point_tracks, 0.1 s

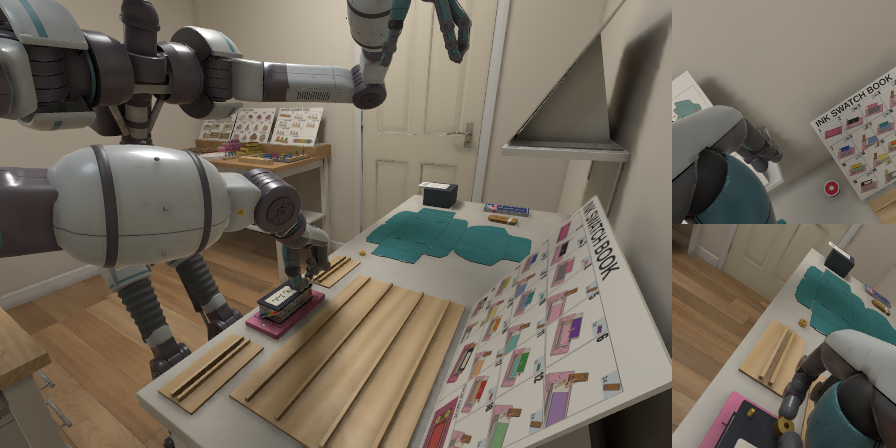R -59 129 685, 2 93 36, 54 -31 78, 1, tips 20 43 133, 30 72 135, 9 56 86. L 166 -337 639, 2 93 36, -84 -18 51, 119, tips 22 14 152, 30 -130 154, 6 -130 154. Base. Camera 412, -2 -93 -36
0: (304.4, 231.3, 0.642)
1: (304.3, 285.2, 0.677)
2: (310.2, 280.8, 0.693)
3: (0.020, 0.043, 0.133)
4: (0.030, 0.072, 0.135)
5: (0.009, 0.056, 0.086)
10: (422.9, -18.2, 0.596)
11: (386.1, 57.1, 0.674)
12: (454.1, 50.6, 0.604)
13: (0.022, 0.014, 0.152)
14: (0.030, -0.130, 0.154)
15: (0.006, -0.130, 0.154)
base: (0.000, 0.000, 0.000)

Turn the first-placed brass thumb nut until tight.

0: (304.0, 231.4, 0.643)
1: (304.0, 285.2, 0.678)
2: (309.7, 280.9, 0.694)
3: (0.026, 0.049, 0.130)
4: (0.029, 0.067, 0.132)
10: (422.8, -18.4, 0.596)
11: (386.0, 57.0, 0.674)
12: (454.0, 50.4, 0.603)
